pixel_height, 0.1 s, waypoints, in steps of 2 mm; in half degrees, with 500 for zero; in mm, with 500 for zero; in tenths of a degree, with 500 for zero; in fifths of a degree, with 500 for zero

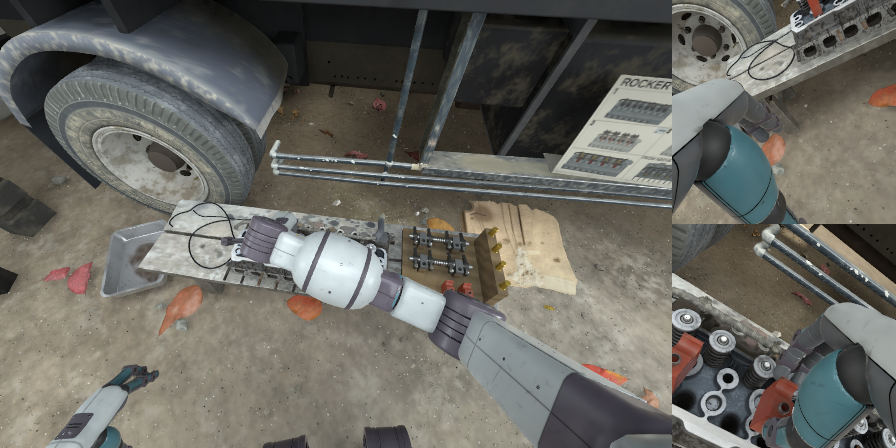R -153 690 403, 0 100 0, 17 0 99, 43, tips 22 26 153, 34 89 155, 9 89 154. L -431 695 -19, 0 100 0, 10 0 -100, 119, tips 21 13 152, 30 -130 154, 6 -130 154. Base. Head -6 55. Camera 1188, 0 82 57, 100 0 0

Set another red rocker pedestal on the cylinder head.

R286243249500500499485t503527494i498487497m499489497 L137412247 B500500500
